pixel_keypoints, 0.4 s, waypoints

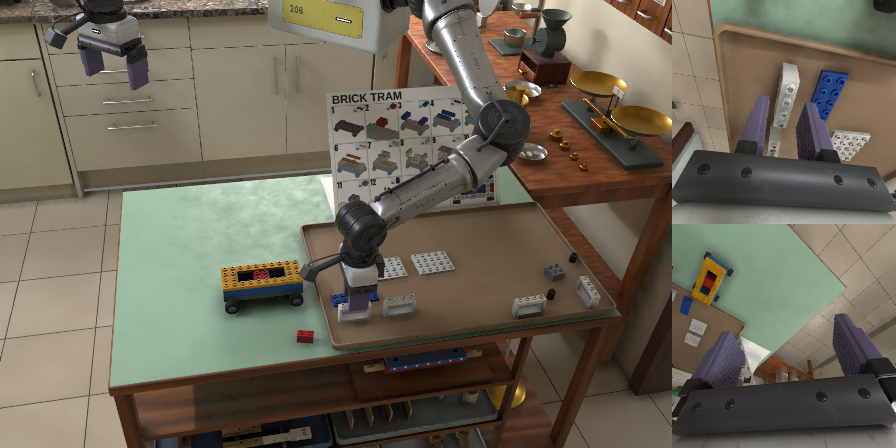R -393 -270 1181, -4 79 61, -88 -31 36, 94. L 38 142 1280, -3 79 61, -21 -60 77, 31. Base. Camera 958, 4 -79 -61

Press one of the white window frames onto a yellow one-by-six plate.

R269175500 L521553514 B500500500
